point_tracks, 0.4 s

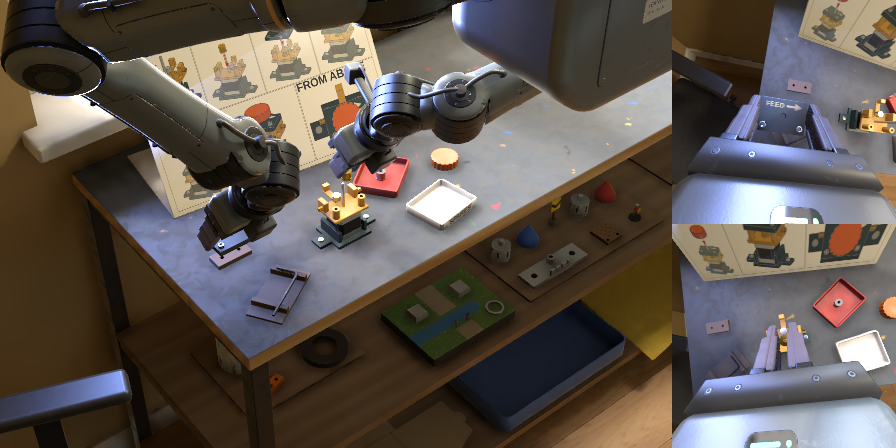R 13 -89 1657, -33 32 89, 80 -41 44, 15. L -148 6 1544, -33 33 89, 79 -41 45, 63. Base. Camera 1148, -2 -75 -66
0: (373.1, 130.9, 1.550)
1: (334.5, 167.5, 1.649)
2: (353.1, 158.5, 1.664)
10: (250.7, 196.9, 1.438)
11: (252.7, 214.7, 1.563)
12: (202.5, 239.6, 1.526)
base: (0.000, 0.000, 0.000)

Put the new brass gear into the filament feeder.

0: (368.7, 133.9, 1.552)
1: (334.3, 168.5, 1.654)
2: (345.1, 163.3, 1.663)
10: (251.1, 196.8, 1.438)
11: (248.6, 216.8, 1.559)
12: (207.8, 237.1, 1.530)
